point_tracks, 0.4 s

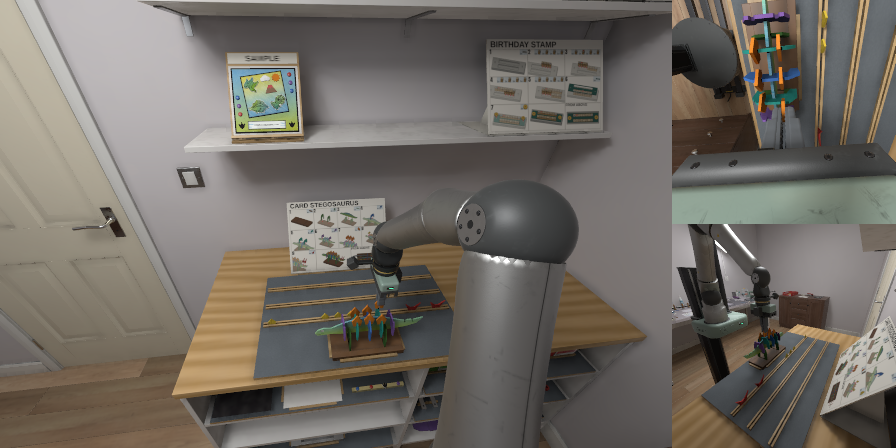R 128 218 744, 0 84 55, -12 -55 83, 3. Base. Camera 1603, 0 -84 -55
0: (383.7, 267.8, 0.678)
1: (380.6, 301.8, 0.735)
2: (378.4, 295.5, 0.754)
base: (0.000, 0.000, 0.000)

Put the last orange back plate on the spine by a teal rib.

0: (383.5, 269.5, 0.681)
1: (380.2, 302.9, 0.739)
2: (378.3, 297.4, 0.755)
